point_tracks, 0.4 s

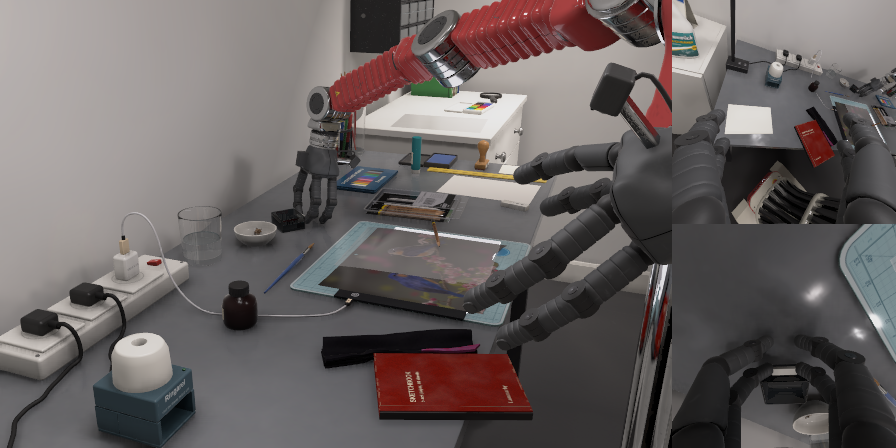R -52 -21 1478, -17 95 26, 44 31 -84, 22, tips 18 -19 146, 18 19 146, -18 21 147, -18 -21 147. L 139 17 514, -63 35 69, 40 -61 68, 126, tips 18 74 147, 18 -74 147, -18 -74 147, -18 74 147. Camera 1264, 0 -94 -35
0: (319.6, 158.7, 1.446)
1: (306.6, 210.4, 1.495)
2: (314.6, 216.2, 1.460)
3: (0.018, -0.019, 0.146)
4: (0.018, 0.019, 0.146)
5: (-0.018, 0.021, 0.147)
6: (-0.018, -0.021, 0.147)
10: (679.1, 182.5, 0.431)
11: (540.9, 188.5, 0.564)
12: (497.9, 314.2, 0.464)
13: (0.018, 0.074, 0.147)
14: (0.018, -0.074, 0.147)
15: (-0.018, -0.074, 0.147)
16: (-0.018, 0.074, 0.147)

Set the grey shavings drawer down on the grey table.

0: (319.6, 158.6, 1.446)
1: (304.7, 208.8, 1.504)
2: (316.8, 217.7, 1.451)
3: (0.018, -0.031, 0.147)
4: (0.018, 0.032, 0.147)
5: (-0.018, -0.002, 0.134)
6: (-0.018, 0.002, 0.134)
10: (679.3, 182.6, 0.431)
11: (541.0, 188.6, 0.564)
12: (497.9, 314.3, 0.464)
